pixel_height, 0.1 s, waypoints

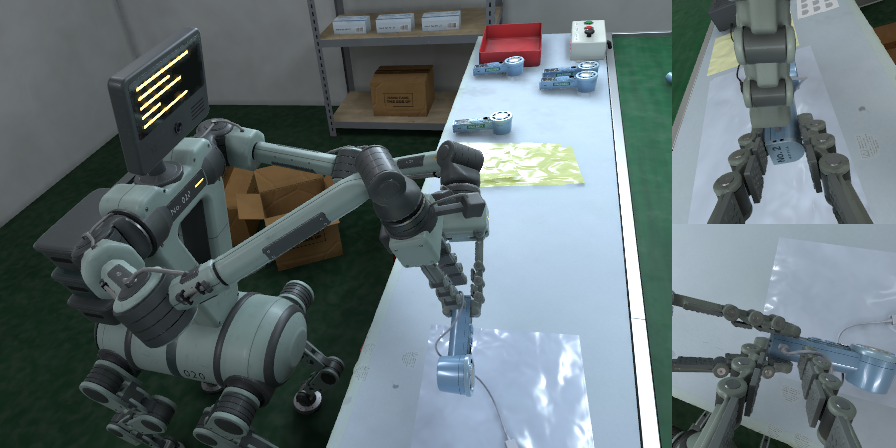R 88 579 598, 36 92 13, -22 22 -95, 30. L 100 629 613, -15 55 -82, -96 12 25, 28. Camera 745, -9 59 80, 99 15 0

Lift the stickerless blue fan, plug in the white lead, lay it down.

R441272199500500500500 L460302117499499500472
